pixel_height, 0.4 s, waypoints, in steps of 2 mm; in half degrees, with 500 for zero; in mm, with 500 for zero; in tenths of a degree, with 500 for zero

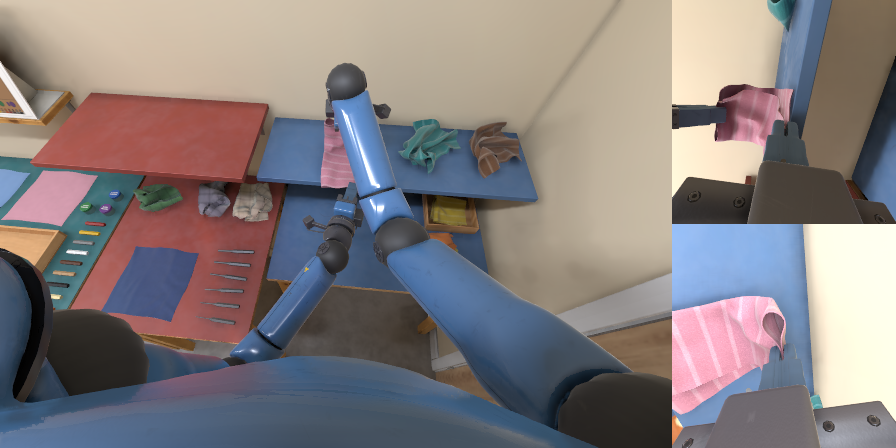R 24 515 633, 2 83 56, 3 -56 83, 3. L 47 617 485, 24 11 96, -3 99 -10, 2. Base. Camera 1754, 0 86 52, 100 0 0

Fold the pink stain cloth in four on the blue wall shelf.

R344120621499494500498 L350180582500500500498 B501500500
